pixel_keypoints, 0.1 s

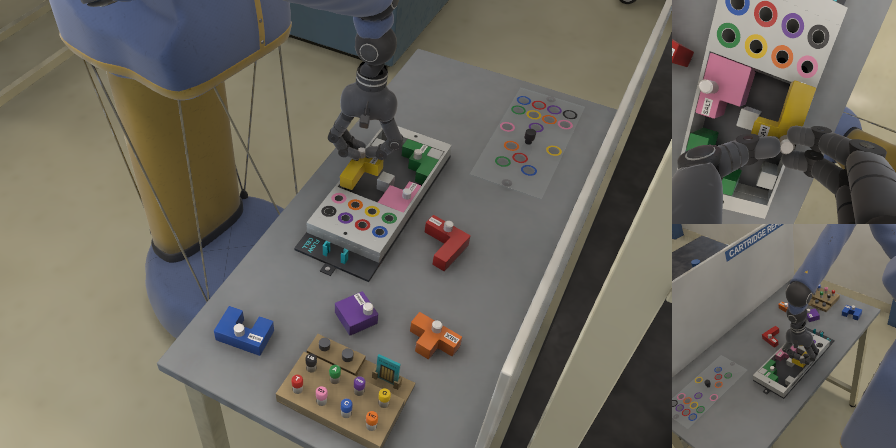R 56 -145 1475, -6 70 71, -97 -20 11, 3, tips 0 -15 158, 15 13 160, -15 8 160. Base. Camera 1916, 1 -68 -74

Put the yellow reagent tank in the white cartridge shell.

R532326503529398501521395501t500507496i500490494m500498500
